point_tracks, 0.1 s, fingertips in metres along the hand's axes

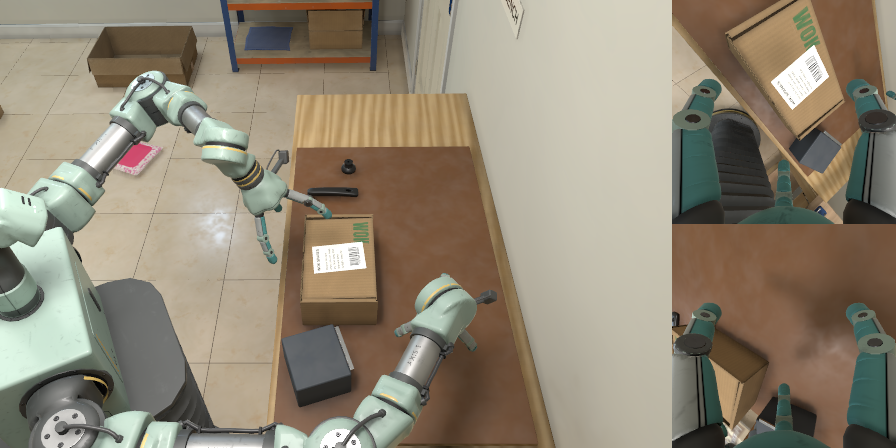R 202 187 1118, 13 24 96, -19 96 -21, 142, tips 0 -82 147, 71 41 147, -71 41 147. L -93 3 1183, 46 60 66, 89 -30 -34, 142, tips 0 82 146, 71 -41 147, -71 -41 146. Base. Camera 1077, -2 -67 -74
0: (440.8, 312.5, 1.002)
1: (443.8, 277.3, 1.135)
2: (431.0, 359.0, 1.101)
3 thumb: (0.000, -0.082, 0.147)
4 index: (0.071, 0.041, 0.147)
5 middle: (-0.071, 0.041, 0.147)
10: (259.3, 187.9, 1.104)
11: (324.8, 212.6, 1.155)
12: (257.8, 236.0, 1.211)
13 thumb: (0.000, 0.082, 0.146)
14 index: (0.071, -0.041, 0.147)
15 middle: (-0.071, -0.041, 0.146)
base: (0.000, 0.000, 0.000)

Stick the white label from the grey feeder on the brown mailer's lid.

0: (440.8, 312.3, 1.003)
1: (443.9, 277.3, 1.135)
2: (431.1, 358.9, 1.101)
3 thumb: (0.000, -0.083, 0.147)
4 index: (0.070, 0.041, 0.147)
5 middle: (-0.071, 0.041, 0.146)
10: (259.1, 187.2, 1.102)
11: (324.7, 212.2, 1.154)
12: (257.5, 235.4, 1.209)
15 middle: (-0.070, -0.041, 0.146)
